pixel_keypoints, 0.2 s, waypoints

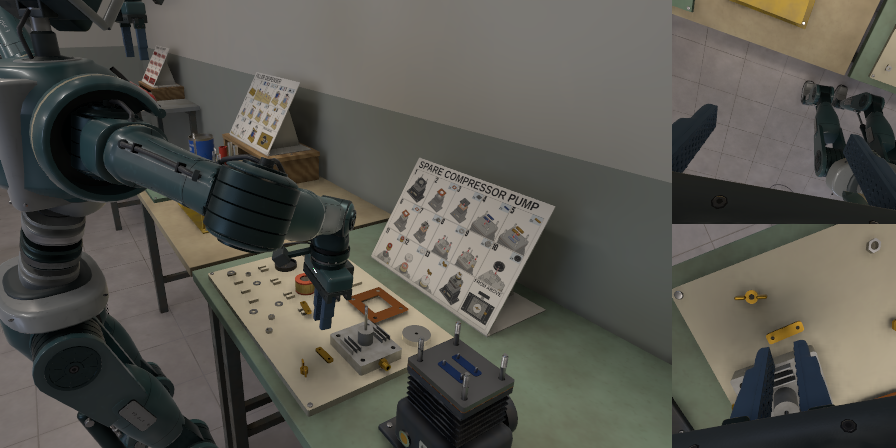R -25 174 883, -10 90 43, -42 -43 80, 19. L -516 -440 1237, 0 92 40, 60 32 -73, 110. Base. Camera 605, 0 -92 -40

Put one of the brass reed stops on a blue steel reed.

R492573512491664513481646511 L293169500 B500500500
